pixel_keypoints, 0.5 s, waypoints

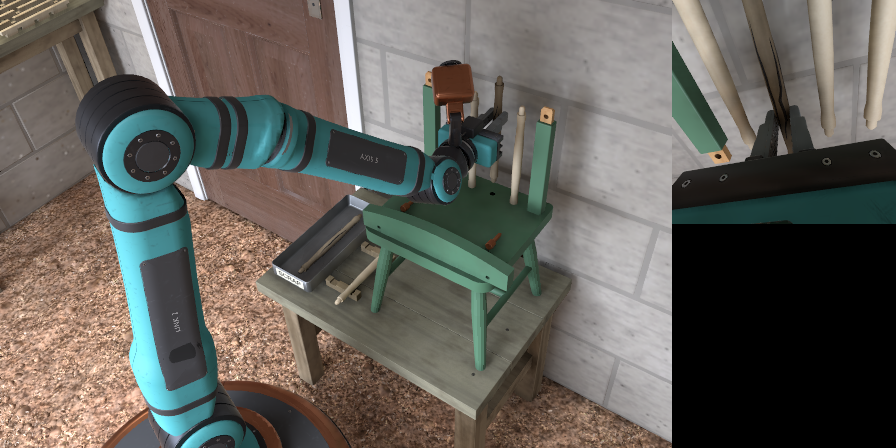R 308 -206 1317, 63 -58 52, -77 -37 52, 16. Camera 1242, -11 -73 -68

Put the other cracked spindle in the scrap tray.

R604395483642351490634347484
